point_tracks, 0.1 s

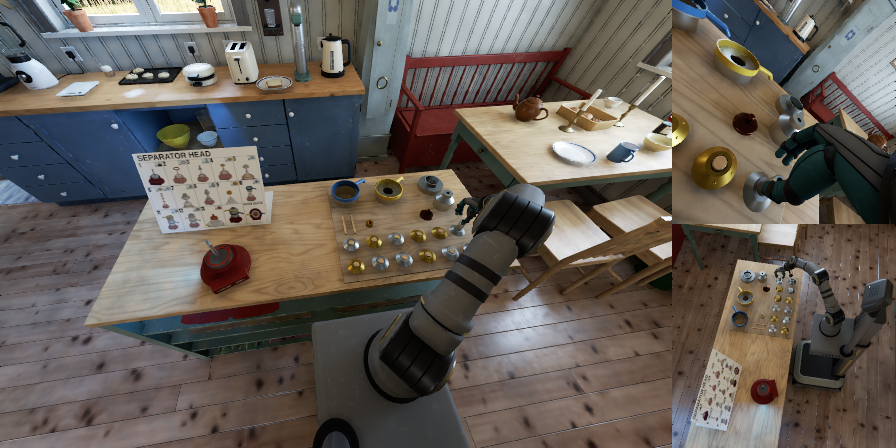R 456 -24 813, -4 63 77, 1 -77 63, 31, tips 13 17 105, 20 61 105, 5 61 105. Base. Head -8 52. Camera 725, 0 -62 -79
0: (478.1, 191.8, 0.720)
1: (463.1, 221.7, 0.796)
2: (458.2, 211.1, 0.829)
3: (0.013, 0.017, 0.105)
4: (0.020, 0.061, 0.105)
5: (0.005, 0.061, 0.105)
base: (0.000, 0.000, 0.000)
head: (-0.148, 0.908)

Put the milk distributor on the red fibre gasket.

0: (486.5, 192.1, 0.727)
1: (471.3, 221.2, 0.806)
2: (466.9, 210.5, 0.837)
